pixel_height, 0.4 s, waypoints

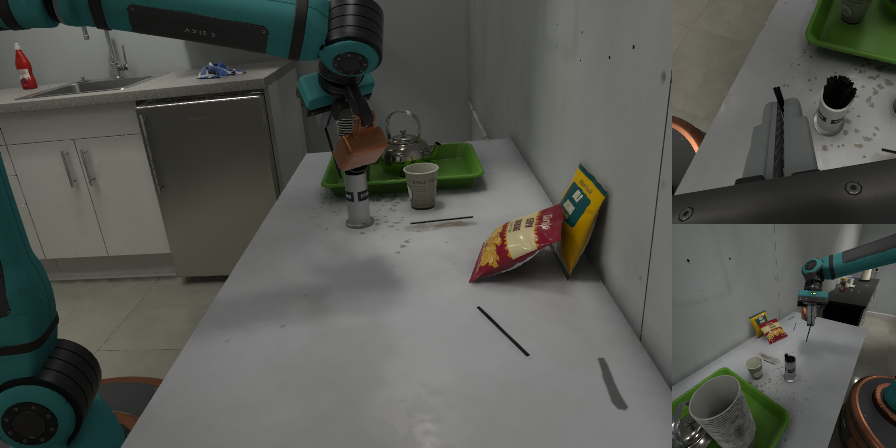R -40 196 945, -25 63 73, 92 -8 38, 3. Camera 431, -4 38 92, 99 11 0

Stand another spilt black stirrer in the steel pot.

R328116237505502503497
